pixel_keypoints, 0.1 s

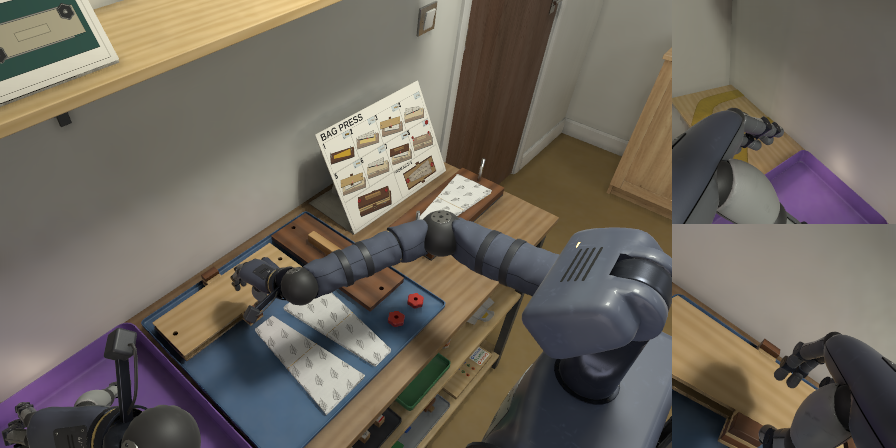R -197 159 1186, -23 53 81, -68 -69 26, 45, tips 15 17 124, 24 77 126, 6 77 125, -10 40 66, -21 39 59. L -330 221 659, -31 0 95, 93 -20 31, 96, tips 15 12 123, 21 -106 124, 4 -106 125, -13 -107 122, -28 -104 102. Camera 1029, -1 -73 -68

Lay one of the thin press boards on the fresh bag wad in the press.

R420576512422625512406597510t500500500i500500500m501500500r500501500l500500500 L221814500
